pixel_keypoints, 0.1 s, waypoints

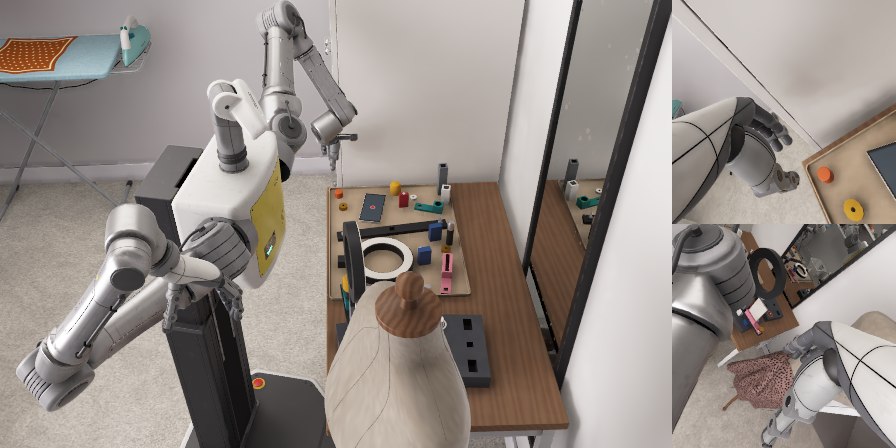R -247 166 1264, -5 88 48, 88 -19 43, 104, tips 9 -10 133, 25 112 135, 7 113 135, -11 113 131. L -8 -209 2321, 4 76 65, 1 65 -76, 38, tips 14 -24 134, 26 -77 136, 7 -78 135, -11 -43 71. Base. Camera 1515, -4 -76 -65

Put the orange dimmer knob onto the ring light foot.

R361551500331647500396622500t500500500i500500500m500500500r500500500 L495360500497412501497400498t500500500r500500500 B500500500
